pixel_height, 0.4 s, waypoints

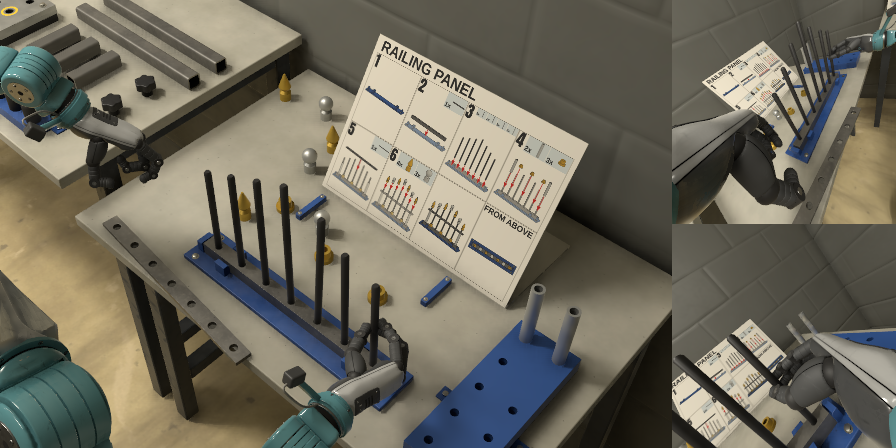R 53 994 733, 2 12 99, 100 -1 -2, 6, tips 16 35 124, 24 56 125, 7 57 125. L -334 946 982, 6 97 -25, -98 0 -21, 23, tips 17 -20 107, 16 -74 108, 6 -43 74. Base. Camera 1117, 0 73 69, 100 0 0

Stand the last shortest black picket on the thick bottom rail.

R374334114500500500494t502522491i497489495m498489494 L127185171500500500499t500501500i500500501m500500500 B500500500
